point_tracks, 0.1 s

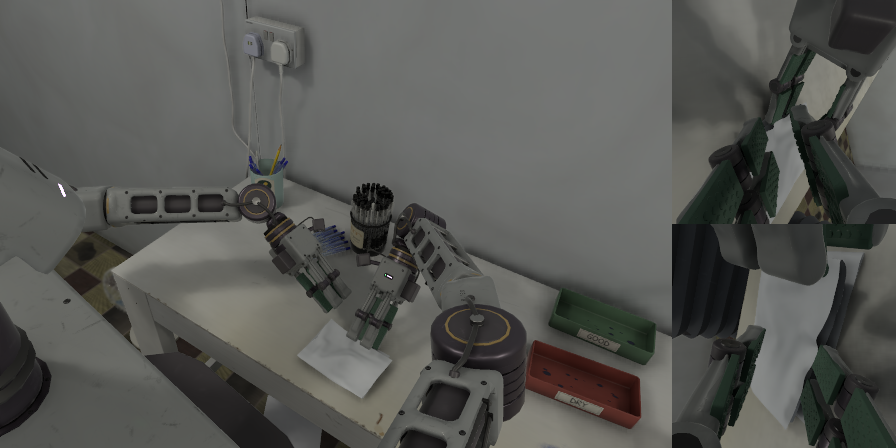R 58 211 901, -46 89 -6, 36 25 90, 42. L -5 140 921, 63 77 1, 51 -40 -76, 22. Camera 770, 4 -78 -63
0: (393.9, 277.4, 0.908)
1: (360.5, 333.4, 0.873)
2: (370.5, 334.7, 0.929)
10: (293.0, 247.2, 0.919)
11: (337.7, 291.9, 0.905)
12: (326.9, 298.1, 0.937)

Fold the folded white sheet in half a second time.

0: (393.9, 277.4, 0.908)
1: (360.4, 333.4, 0.872)
2: (370.5, 334.7, 0.928)
10: (293.0, 247.4, 0.919)
11: (337.7, 292.1, 0.905)
12: (326.9, 298.3, 0.937)
